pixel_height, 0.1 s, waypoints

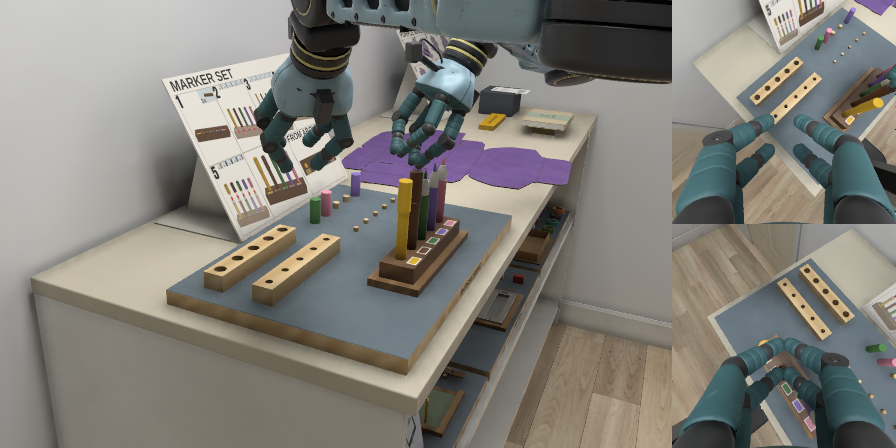R 110 247 900, -48 84 -26, -47 0 88, 0, tips 19 -6 132, 19 7 132, -19 6 132, -19 -8 132. L -38 207 751, -17 84 52, 95 0 32, 19, tips 19 18 131, 19 -18 131, -19 -18 131, -19 18 131. Base. Camera 456, 1 37 93, 100 -3 0

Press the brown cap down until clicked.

R409152206t500504498i500492497m500493497r500506498 L298148249500500500499i500500500m500500500r500500500 B500499500
